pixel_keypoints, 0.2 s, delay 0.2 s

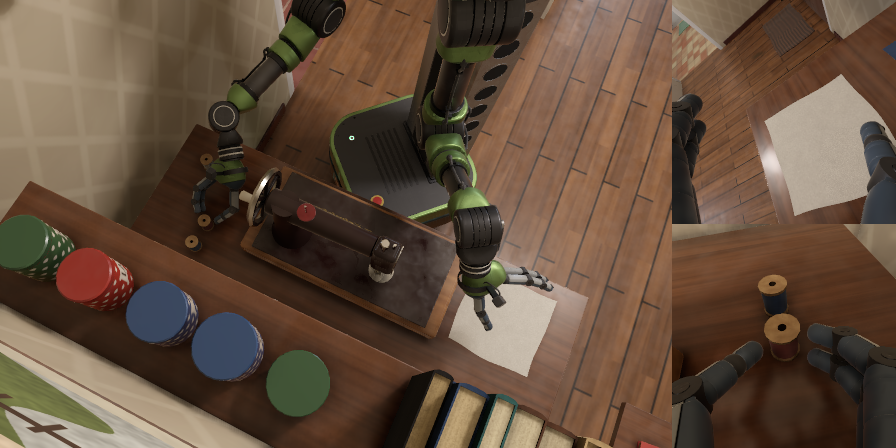R -312 -27 1309, -46 84 28, -83 -52 18, 37, tips 0 -26 145, 12 28 146, -12 27 146. L 370 166 1093, 72 52 46, -68 64 34, 126, tips 0 75 145, 12 -74 147, -12 -74 147. Camera 1271, -1 -31 -95

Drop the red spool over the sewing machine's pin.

R390431504381503504361483505t500497500i500501500m500501500 L642577500
